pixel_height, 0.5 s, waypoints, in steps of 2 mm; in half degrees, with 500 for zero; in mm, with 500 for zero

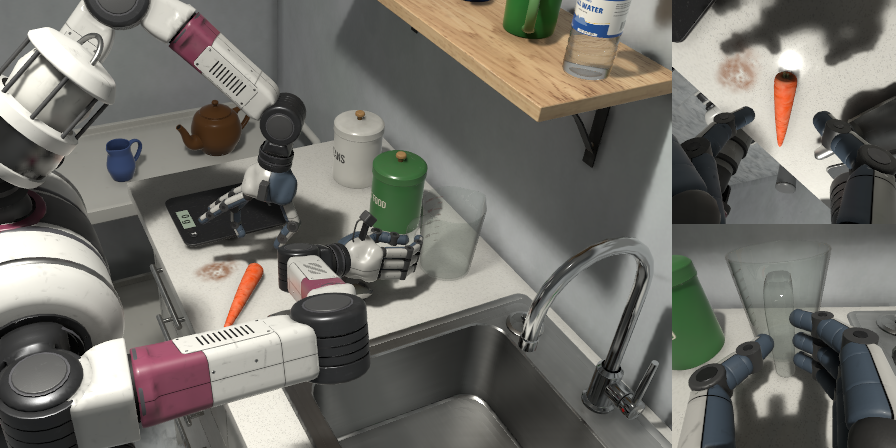R 172 884 1118, 84 17 52, 53 0 -85, 17, tips 0 -19 145, 23 14 146, 0 16 147, -23 16 147. L -97 870 1116, -17 98 -10, 96 14 -25, 54, tips 0 37 145, 23 -103 129, 0 -35 147, -23 -103 129. Camera 1880, 3 60 80, 100 -5 0

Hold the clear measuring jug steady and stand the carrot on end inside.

R406245498500500500485t500516493i500493497m500491497r500491497 L257246493500500500485t500494499i500501502m500507499r500501502
